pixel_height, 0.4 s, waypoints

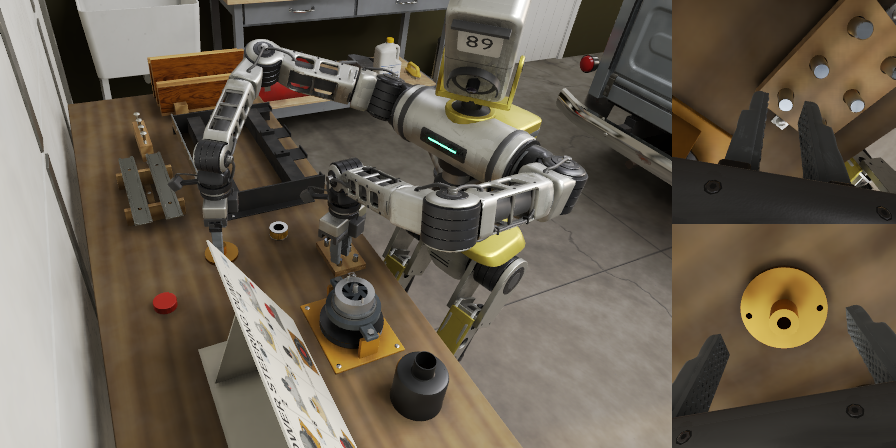R -214 772 898, 0 100 0, -11 0 99, 89. L 56 778 865, 0 100 -1, 58 1 81, 24. Base. Camera 828, 4 63 78, 100 -6 0

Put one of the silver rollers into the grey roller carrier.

R219235056500499500500 L339256039500499500500 B500500500
